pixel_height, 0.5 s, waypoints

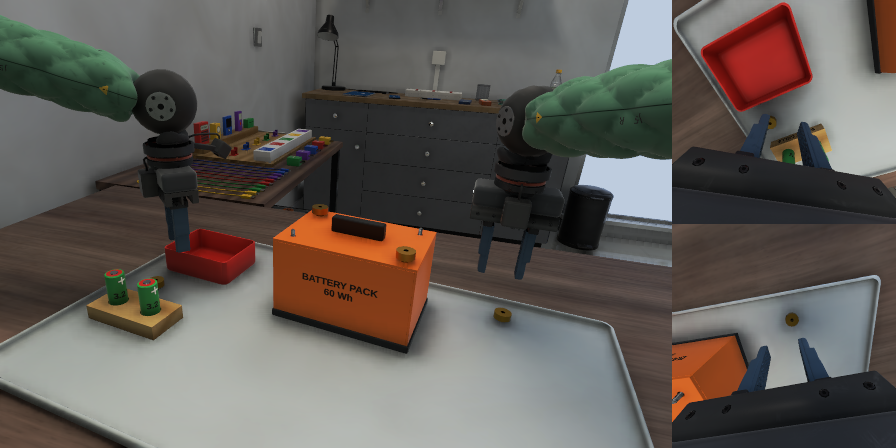R 255 284 559, 0 100 1, 95 0 -32, 40. L -235 292 625, 1 100 1, 52 0 -85, 40. Camera 389, 2 38 92, 100 -5 0

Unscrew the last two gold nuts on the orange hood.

R457231168500607500500 L241205151500592500500
